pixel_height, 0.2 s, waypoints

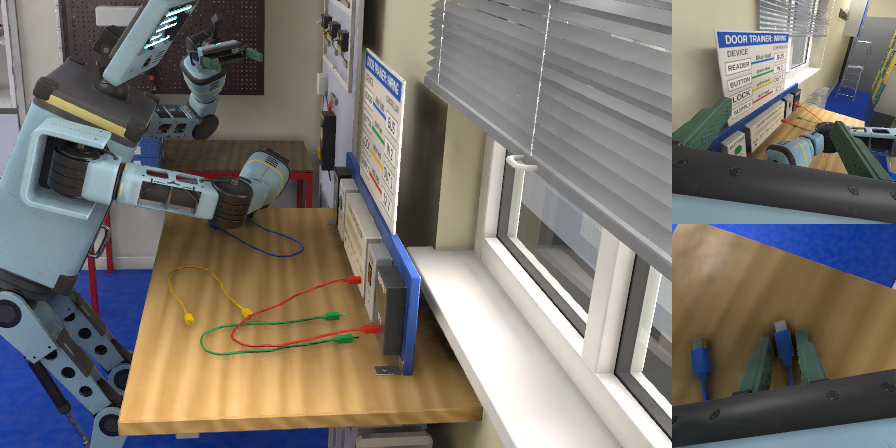R -226 746 2071, -40 82 40, 72 1 69, 26. L -237 320 2040, 57 7 -82, -82 15 -56, 110. Base. Camera 764, 1 35 94, 100 -4 0

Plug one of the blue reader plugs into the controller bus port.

R244214018500500500474 L238061444 B500500500
